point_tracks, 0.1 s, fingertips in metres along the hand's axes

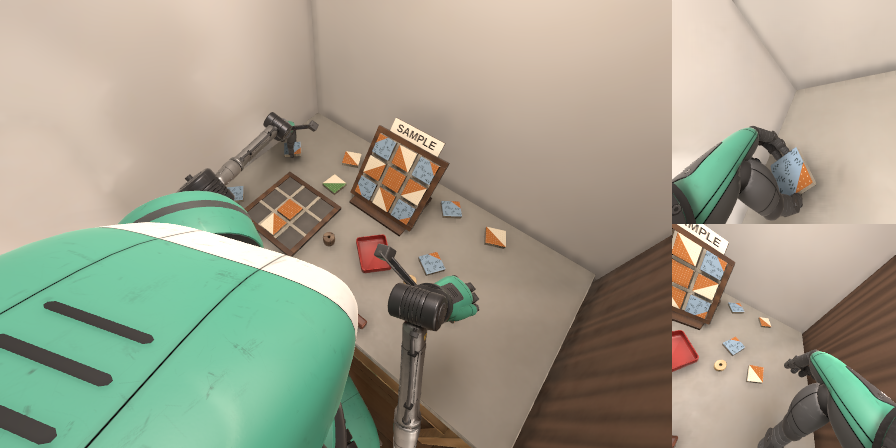R 196 162 660, 1 53 84, 87 -42 26, 96, tips 15 -12 123, 21 106 124, 4 106 125, -13 107 122, -28 104 102. L -155 -272 1176, 2 51 86, 7 86 -51, 55, tips 15 -11 124, 24 -81 125, 6 -81 126, -10 -41 58, -21 -41 52. Base. Camera 890, -1 -53 -85
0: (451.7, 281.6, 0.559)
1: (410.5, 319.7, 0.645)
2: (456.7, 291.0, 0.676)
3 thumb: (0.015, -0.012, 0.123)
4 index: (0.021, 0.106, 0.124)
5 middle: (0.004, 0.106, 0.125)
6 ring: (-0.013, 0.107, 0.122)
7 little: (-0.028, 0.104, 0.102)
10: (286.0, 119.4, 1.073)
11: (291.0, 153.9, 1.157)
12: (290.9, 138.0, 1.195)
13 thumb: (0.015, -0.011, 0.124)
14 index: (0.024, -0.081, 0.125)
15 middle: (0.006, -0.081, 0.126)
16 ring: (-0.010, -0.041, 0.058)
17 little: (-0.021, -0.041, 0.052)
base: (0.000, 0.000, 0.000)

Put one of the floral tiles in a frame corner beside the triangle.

0: (451.5, 281.9, 0.558)
1: (410.3, 320.0, 0.645)
2: (456.6, 291.2, 0.675)
10: (284.8, 123.1, 1.034)
11: (289.2, 156.9, 1.122)
12: (290.9, 143.6, 1.153)
13 thumb: (0.015, -0.017, 0.124)
14 index: (0.024, -0.080, 0.125)
15 middle: (0.006, -0.077, 0.125)
17 little: (-0.021, -0.041, 0.053)
